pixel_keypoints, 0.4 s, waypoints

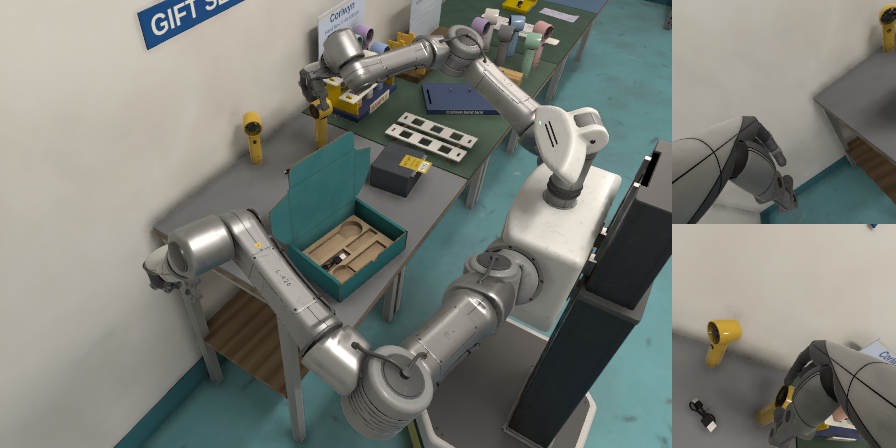R -59 -322 1415, 0 68 73, -57 -60 56, 20, tips 15 25 122, 17 75 123, 6 47 80, -10 43 72. L -285 124 985, 0 70 71, 83 40 -39, 6, tips 17 -35 123, 18 -67 124, 7 -47 80, -11 -44 71. Base. Camera 963, 0 -70 -71

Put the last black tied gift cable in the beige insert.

R459310516463372515458362513t500503500i501493499m500500500r500500499 L334534500354603499342592501t500500500i500501500m500500500r500500500 B500500500
